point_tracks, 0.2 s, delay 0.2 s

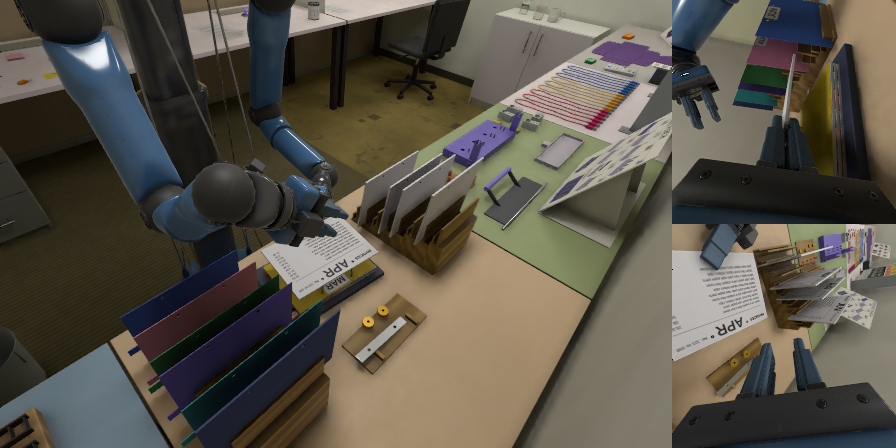R -5 -5 615, 60 14 79, 53 -81 -25, 26. L -66 20 813, -16 67 -72, -5 73 68, 8. Base. Camera 656, 5 -73 -68
0: (282.8, 207.8, 0.520)
1: (325.4, 230.9, 0.621)
2: (339.4, 209.1, 0.609)
10: (316.4, 199.2, 0.900)
11: (306.0, 236.3, 0.823)
12: (306.0, 227.5, 0.803)
base: (0.000, 0.000, 0.000)

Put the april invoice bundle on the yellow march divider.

0: (282.9, 208.1, 0.520)
1: (325.5, 231.1, 0.621)
2: (339.5, 209.3, 0.609)
10: (316.6, 203.5, 0.908)
11: (306.1, 241.0, 0.832)
12: (306.5, 235.3, 0.818)
